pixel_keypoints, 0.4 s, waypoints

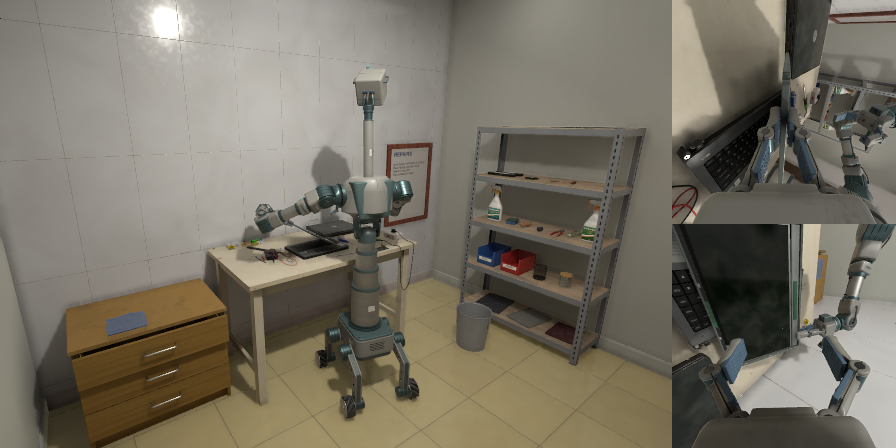R -55 -97 2378, -68 68 -28, -48 -70 -53, 94. L -294 -3 2385, 72 37 59, 43 -90 4, 7. Base. Camera 1532, 0 -96 -27

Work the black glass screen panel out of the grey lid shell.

R503458500 L445472503458487502457490502 B500500500
